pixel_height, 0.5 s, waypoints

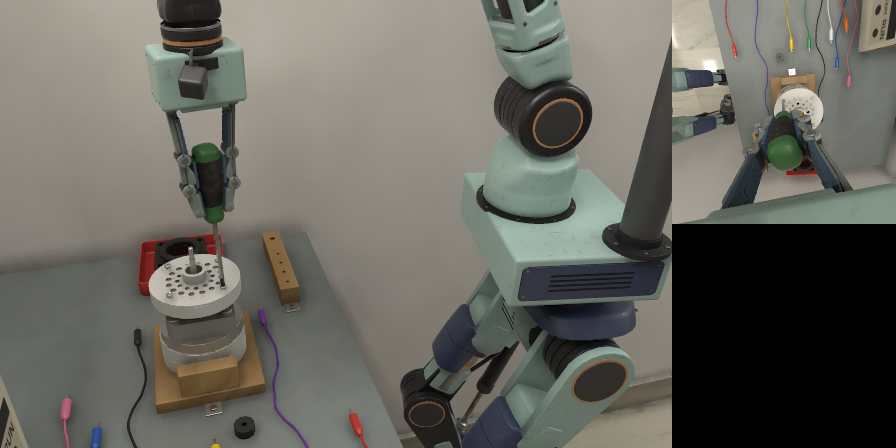R -154 346 659, 0 100 -1, -90 0 -43, 26. Base. Camera 642, 0 51 86, 100 0 0

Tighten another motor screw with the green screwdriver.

R211196294500626498474 B500500500
